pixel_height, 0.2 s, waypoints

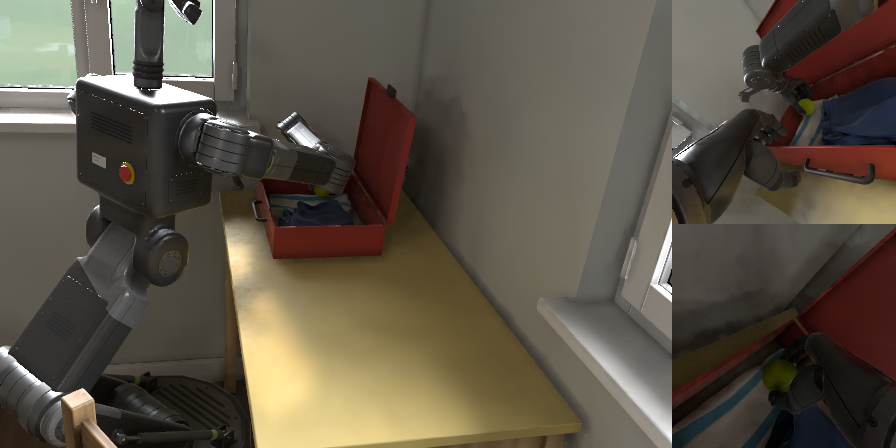R 14 746 1859, 5 100 2, 83 -5 55, 49, tips 15 15 124, 21 78 125, 5 80 126, -13 73 122, -28 75 109. L -183 680 1710, 29 91 31, -61 42 -67, 60, tips 15 -10 124, 21 -84 126, 4 -84 125, -13 -84 122, -28 -87 109. Base. Camera 818, 3 43 90, 100 -8 0

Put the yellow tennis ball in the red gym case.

R320184066500500500485t501510499i500494499m500497500r500500500l500500500 L249175138500500500499m500500500r500500500l500500500 B500500500
